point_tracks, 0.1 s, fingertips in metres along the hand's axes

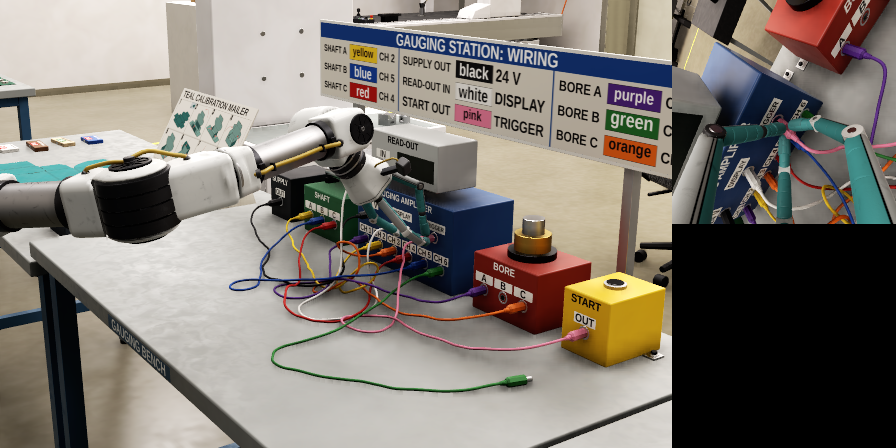R 152 19 1672, 62 56 55, -59 79 -15, 7, tips 0 -4 196, 10 7 199, -11 7 199. Base. Camera 1447, -1 -96 -28
0: (381.6, 194.2, 1.606)
1: (426.7, 227.9, 1.674)
2: (417.9, 240.0, 1.670)
3 thumb: (0.000, -0.004, 0.196)
4 index: (0.010, 0.007, 0.199)
5 middle: (-0.011, 0.007, 0.199)
base: (0.000, 0.000, 0.000)

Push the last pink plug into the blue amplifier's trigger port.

0: (383.5, 194.6, 1.609)
1: (428.3, 228.3, 1.677)
2: (420.0, 239.8, 1.674)
3 thumb: (0.000, -0.002, 0.196)
4 index: (-0.013, -0.003, 0.189)
5 middle: (0.011, -0.003, 0.189)
